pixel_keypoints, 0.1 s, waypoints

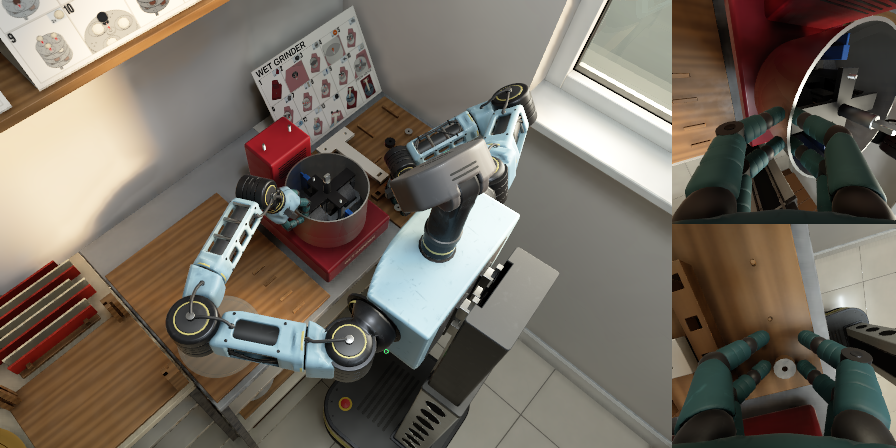R 198 -61 1540, 16 43 89, 51 73 -45, 28, tips 19 -22 131, 19 22 131, -19 22 131, -19 -23 131. L -97 -27 1304, 31 18 93, 63 -78 -6, 0, tips 19 8 131, 19 -6 130, -19 -6 130, -19 8 131. Base. Camera 1311, 1 -52 -85

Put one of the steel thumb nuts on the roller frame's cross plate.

R564437500563460499570475501t500502500i500498500m500497500r500503500 L440467498463478499458487499t500484492i500521487m500521488r500477487 B500500500
